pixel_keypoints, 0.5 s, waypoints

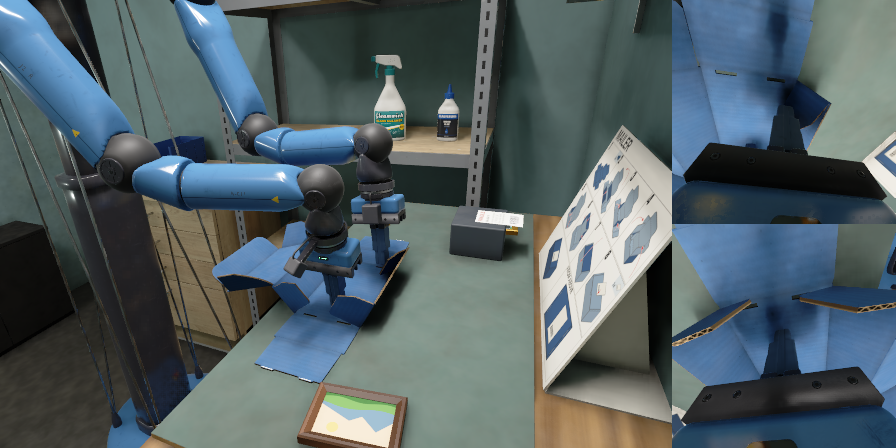R 3 134 746, 12 84 52, -91 -12 40, 0. L 93 65 816, 11 97 22, 90 0 -44, 0. Base. Camera 1320, -5 -92 -39

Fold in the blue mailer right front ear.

R492535504507616504497613504 L517427552533511543521513546
